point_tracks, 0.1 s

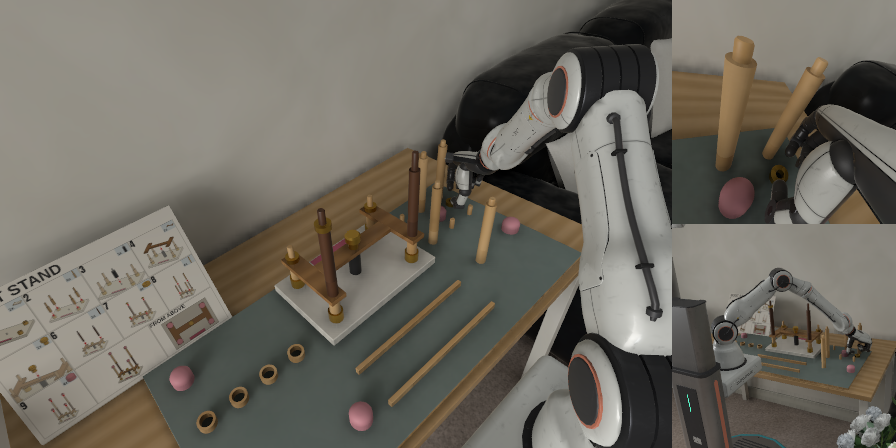R 337 -78 1195, -12 73 67, 3 -67 74, 25, tips 23 34 155, 24 99 156, 9 62 105, -14 57 94, -30 56 85. Base. Camera 781, -9 -76 -65
0: (464.1, 161.9, 1.114)
1: (452.1, 201.1, 1.178)
2: (449.3, 191.6, 1.211)
3: (0.023, 0.034, 0.155)
4: (0.024, 0.099, 0.156)
5: (0.009, 0.062, 0.105)
6: (-0.014, 0.057, 0.094)
7: (-0.030, 0.056, 0.085)
base: (0.000, 0.000, 0.000)

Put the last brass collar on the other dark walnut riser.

0: (463.6, 162.5, 1.117)
1: (451.7, 201.5, 1.181)
2: (448.9, 191.8, 1.214)
3: (0.023, 0.034, 0.154)
4: (0.023, 0.099, 0.156)
